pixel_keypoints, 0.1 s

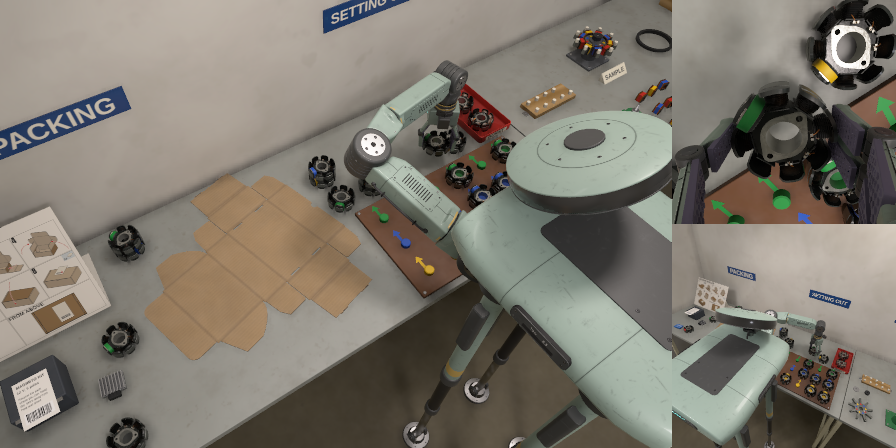R 306 -249 1578, 0 58 82, 100 5 -4, 81. Base. Camera 1225, 0 -58 -82

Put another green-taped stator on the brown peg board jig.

R625336490602377493633383489
